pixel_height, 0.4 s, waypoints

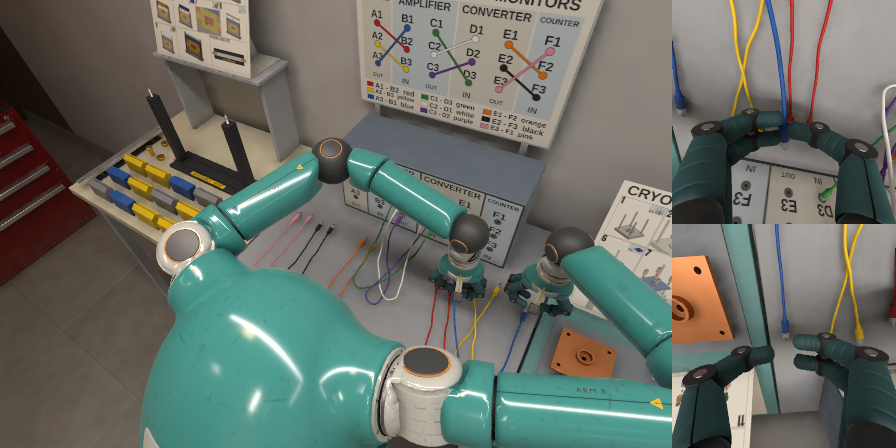R 346 796 451, 3 99 12, -82 -4 56, 18, tips 0 -18 129, 12 17 131, -12 17 131. L 196 807 503, 4 99 12, -94 0 34, 4, tips 0 12 129, 12 -9 130, -12 -10 131. Base. Camera 868, -7 74 67, 100 10 0

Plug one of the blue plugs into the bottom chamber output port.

R521319001500498500501t500500500i500500500m500500500 L454290061500500501496t500487492i500510495m500511493 B500500500
